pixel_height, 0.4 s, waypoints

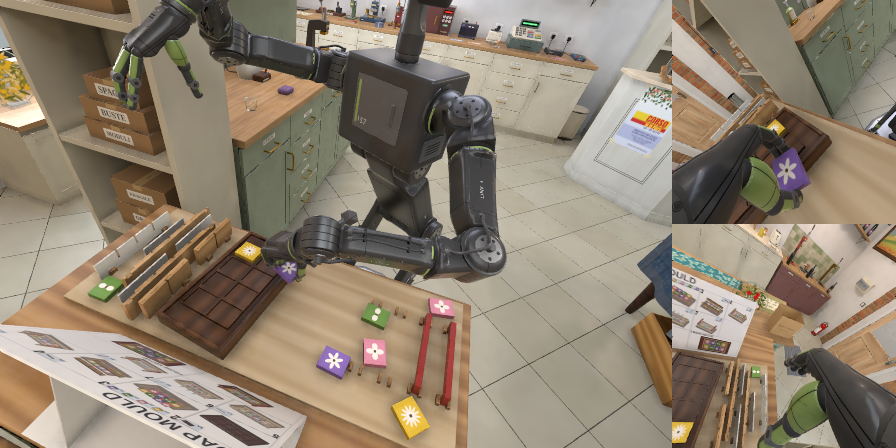R -287 227 593, 0 100 0, -74 0 -67, 96, tips 15 -12 123, 21 106 124, 4 106 125, -13 107 122, -28 104 102. L -54 560 504, 0 100 8, 72 5 -69, 51, tips 16 -12 125, 24 -79 125, 6 -79 125, -10 -42 56, -22 -41 51. Base. Camera 647, 6 64 77, 99 -10 0

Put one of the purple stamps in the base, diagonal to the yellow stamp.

R164096420 L257265081505469498485t501488499i500506499m500506499r500501500l500500500 B500500500
